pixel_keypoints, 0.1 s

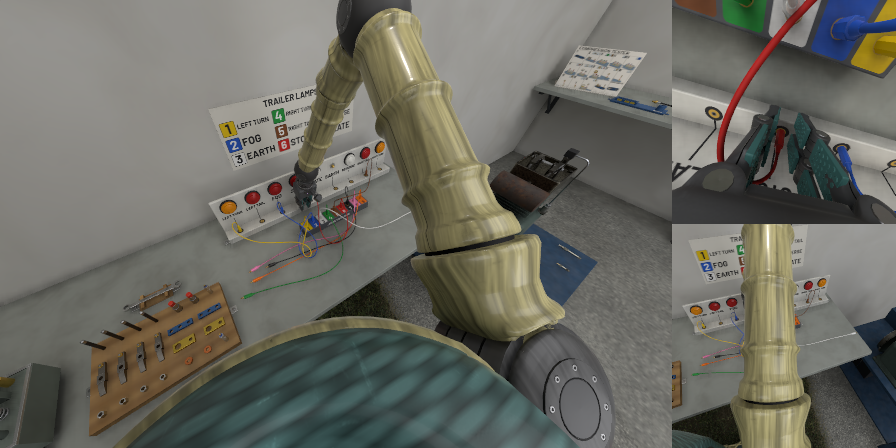R -145 -95 996, -18 42 89, -83 43 -37, 22. Base. Head -26 49. Camera 745, 0 -66 -75

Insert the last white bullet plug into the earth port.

R468443495471463495462469495 B500500500 E501500
